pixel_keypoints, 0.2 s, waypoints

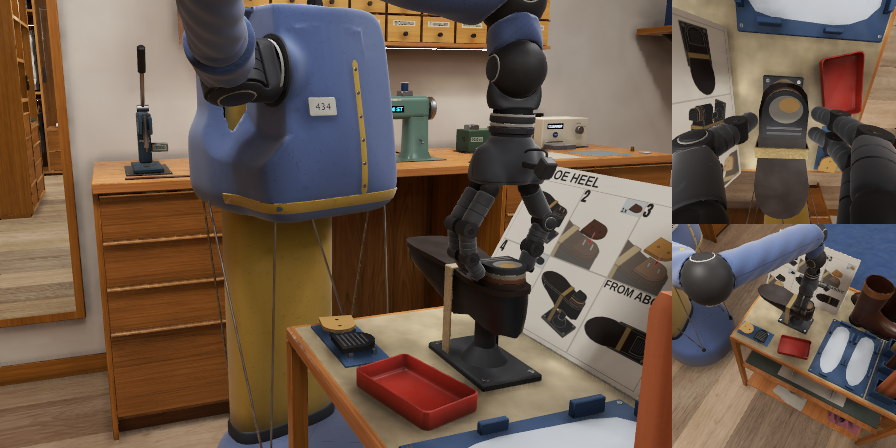R 232 51 886, -3 98 22, -94 5 -34, 69, tips 0 -46 177, 15 45 178, -15 45 178. Camera 416, 0 -98 -22

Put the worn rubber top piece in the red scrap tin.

R668429501688550502633557500t500500500i500500500m500500500
